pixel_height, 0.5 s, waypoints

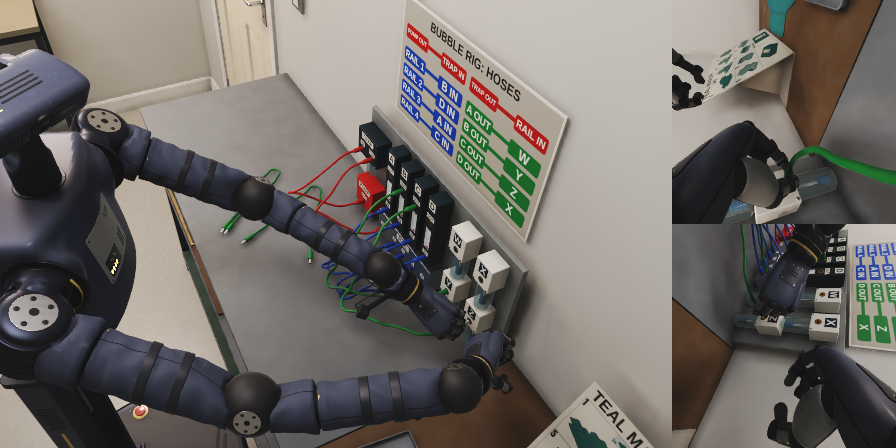R 307 938 563, 74 67 7, -9 0 100, 12, tips 18 28 107, 18 66 107, 7 44 74, -10 40 66, -22 39 60. L 257 1050 734, 66 68 31, -43 0 90, 0, tips 18 -36 124, 17 -56 125, 7 -46 63, -10 -43 55, -22 -42 51. Base. Camera 1157, 0 71 71, 100 0 0

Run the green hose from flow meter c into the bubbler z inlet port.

R505369219500500500499t500501499i500500500m500500499r500500500l500500500 L452327107500500500500t504473488i505526487m500500500r500501501l500500500 B500500500
